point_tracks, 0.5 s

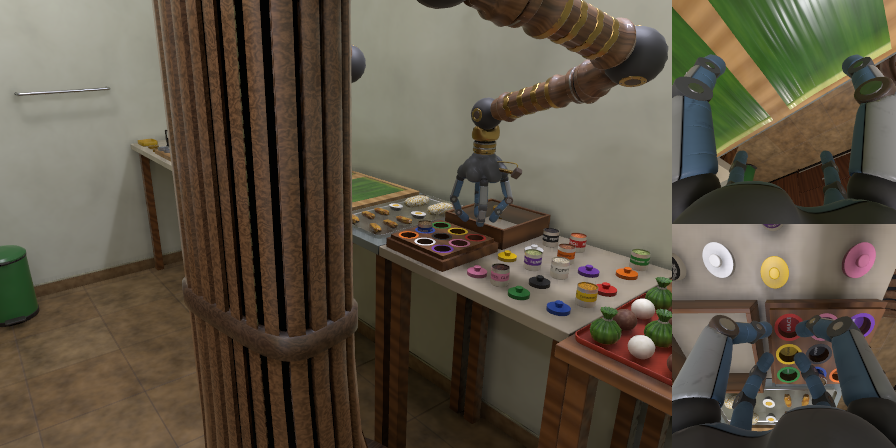R 400 -23 1469, 2 94 34, -98 -4 17, 53, tips 0 -37 179, 36 0 179, 0 36 179, -37 0 179. L -147 -261 1986, 2 94 33, 71 22 -67, 195, tips 0 110 179, 110 0 179, 0 -110 179, -110 0 179. Base. Camera 581, -2 -94 -34
0: (481.5, 173.0, 1.428)
1: (491.8, 215.4, 1.463)
2: (464.7, 214.4, 1.475)
3: (0.000, -0.037, 0.179)
4: (0.036, 0.000, 0.179)
5: (0.000, 0.036, 0.179)
6: (-0.037, 0.000, 0.179)
10: (294.6, 121.8, 1.946)
11: (315.6, 157.8, 1.914)
12: (277.8, 150.0, 2.058)
13: (0.000, 0.110, 0.179)
14: (0.110, 0.000, 0.179)
15: (0.000, -0.110, 0.179)
16: (-0.110, 0.000, 0.179)
base: (0.000, 0.000, 0.000)

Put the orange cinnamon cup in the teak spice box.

0: (527.3, 177.5, 1.384)
1: (537.0, 221.1, 1.418)
2: (508.7, 220.0, 1.430)
3: (0.000, -0.036, 0.179)
6: (-0.036, 0.000, 0.179)
10: (294.7, 121.7, 1.946)
11: (315.6, 157.8, 1.914)
12: (277.8, 150.0, 2.058)
